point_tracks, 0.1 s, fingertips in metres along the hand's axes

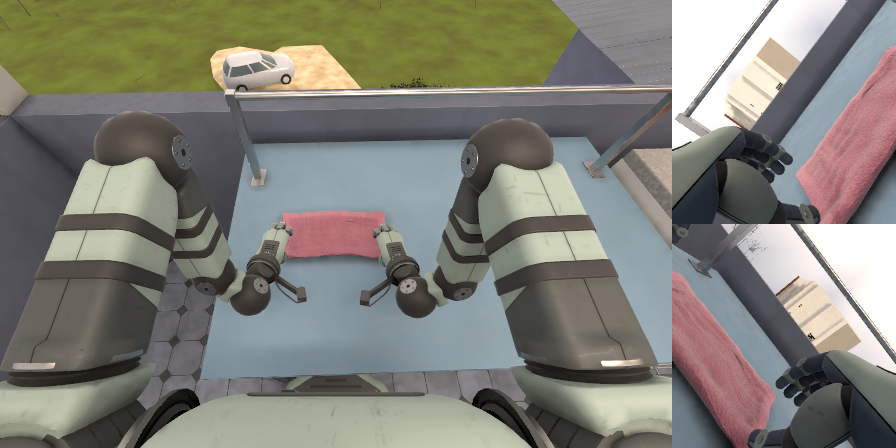R 105 56 678, -6 12 99, -13 -98 11, 45, tips 13 11 104, 18 68 105, 3 68 105, -11 69 102. L -120 51 682, 4 11 99, -11 99 -10, 44, tips 12 -11 105, 18 -68 106, 3 -68 105, -11 -68 102. Base. Head 0 57. Camera 1474, 0 -54 -84
0: (391.3, 243.9, 0.560)
1: (380.5, 259.7, 0.675)
2: (376.5, 233.0, 0.682)
3 thumb: (0.013, 0.011, 0.104)
4 index: (0.018, 0.068, 0.105)
5 middle: (0.003, 0.068, 0.105)
6 ring: (-0.011, 0.069, 0.102)
10: (272.5, 241.7, 0.563)
11: (283.8, 257.0, 0.679)
12: (287.3, 230.8, 0.685)
13 thumb: (0.012, -0.011, 0.105)
14 index: (0.018, -0.068, 0.106)
15 middle: (0.003, -0.068, 0.105)
16 ring: (-0.011, -0.068, 0.102)
base: (0.000, 0.000, 0.000)
head: (0.000, 1.000)

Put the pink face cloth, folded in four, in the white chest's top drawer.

0: (390.5, 237.4, 0.559)
1: (379.6, 256.9, 0.672)
2: (372.4, 229.5, 0.681)
3 thumb: (0.013, 0.009, 0.104)
4 index: (0.018, 0.069, 0.105)
5 middle: (0.003, 0.069, 0.105)
10: (272.8, 232.1, 0.565)
11: (284.3, 251.7, 0.679)
12: (290.9, 224.5, 0.688)
13 thumb: (0.012, -0.009, 0.105)
14 index: (0.018, -0.070, 0.106)
15 middle: (0.003, -0.069, 0.105)
16 ring: (-0.011, -0.070, 0.102)
